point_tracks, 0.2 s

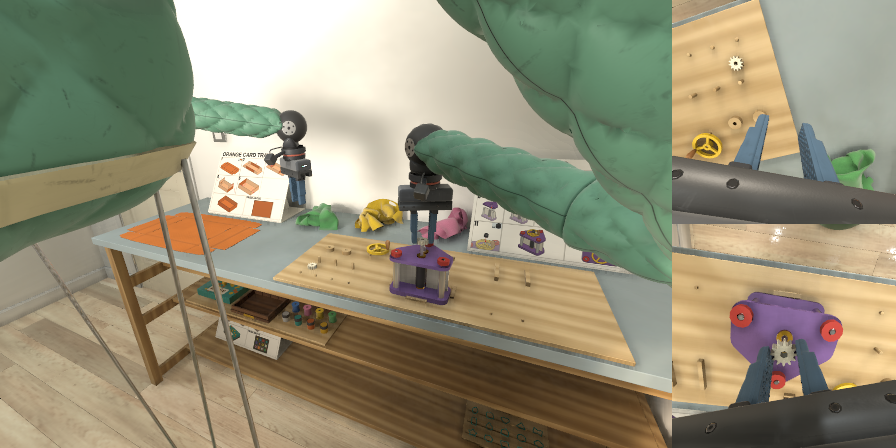R 200 31 739, 6 93 36, -99 2 12, 26. L -113 -76 964, 6 93 36, -56 -27 78, 34. Base. Camera 458, -5 -93 -36
0: (423.7, 185.8, 0.696)
1: (431.8, 236.3, 0.737)
2: (411.3, 236.5, 0.742)
10: (293.5, 157.8, 0.921)
11: (293.4, 196.0, 0.985)
12: (301.8, 199.7, 0.943)
base: (0.000, 0.000, 0.000)

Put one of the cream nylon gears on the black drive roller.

0: (423.7, 186.8, 0.696)
1: (425.9, 237.2, 0.738)
2: (417.1, 237.3, 0.741)
